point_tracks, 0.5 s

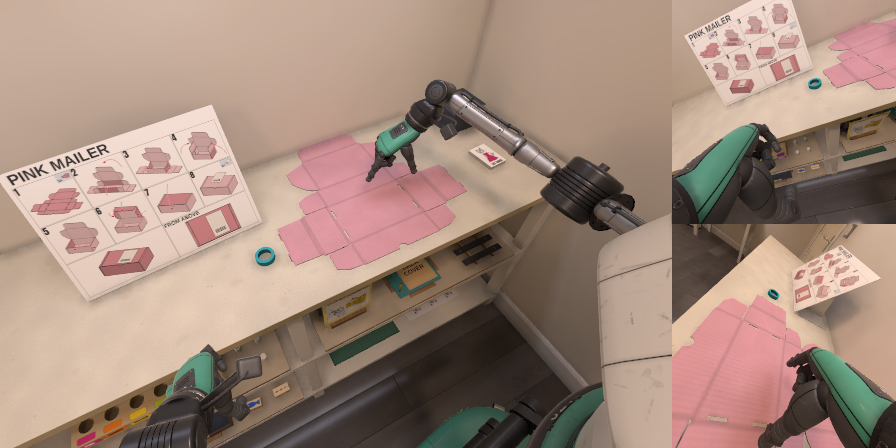R 140 -127 875, 7 63 77, -98 18 -6, 72, tips 15 -12 123, 15 106 124, 6 44 75, -10 40 66, -21 39 60. L -164 259 556, 29 53 80, 60 55 -58, 33, tips 16 -14 110, 16 -79 110, 6 -44 75, -10 -40 66, -21 -39 60. Base. Camera 678, -5 -63 -77
0: (393.1, 133.3, 0.782)
1: (407.7, 169.7, 0.877)
2: (372.5, 176.0, 0.872)
3: (0.015, -0.012, 0.123)
4: (0.015, 0.106, 0.124)
5: (0.006, 0.044, 0.075)
6: (-0.010, 0.040, 0.066)
7: (-0.021, 0.039, 0.060)
10: (186.5, 368.8, 0.461)
11: (240.6, 397.1, 0.541)
12: (226.5, 370.5, 0.572)
13: (0.016, -0.014, 0.110)
14: (0.016, -0.079, 0.110)
15: (0.006, -0.044, 0.075)
16: (-0.010, -0.040, 0.066)
17: (-0.021, -0.039, 0.060)
base: (0.000, 0.000, 0.000)

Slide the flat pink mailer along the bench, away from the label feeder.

0: (393.1, 137.1, 0.790)
1: (407.5, 172.7, 0.885)
2: (372.8, 178.9, 0.879)
4: (0.016, 0.106, 0.124)
10: (252.2, 298.1, 0.524)
11: (293.0, 329.4, 0.607)
12: (279.3, 310.4, 0.635)
13: (0.016, -0.017, 0.107)
14: (0.016, -0.077, 0.107)
15: (0.006, -0.044, 0.074)
16: (-0.010, -0.040, 0.065)
